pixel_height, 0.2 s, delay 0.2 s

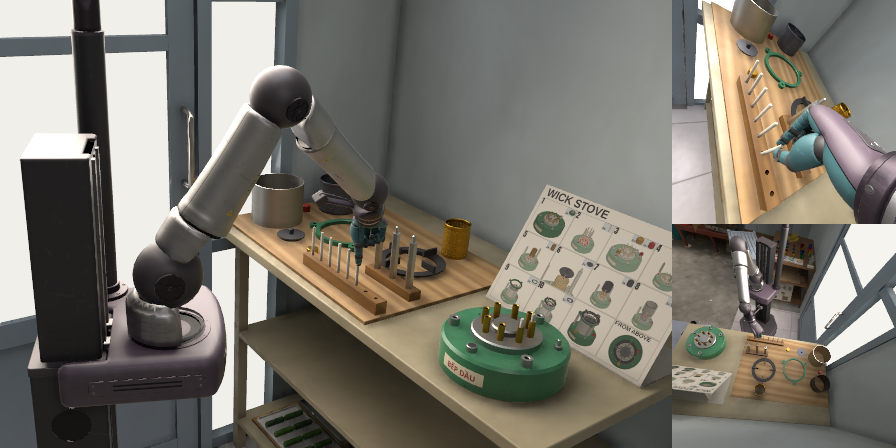R 93 665 1486, 1 100 6, 10 -6 99, 0, tips 15 34 125, 17 52 126, 6 43 72, -10 41 65, -21 39 59. Base. Camera 776, 2 37 93, 100 -6 0

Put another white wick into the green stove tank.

R359250124500500500500t501508498i500498498m500500499r500500499l500501499
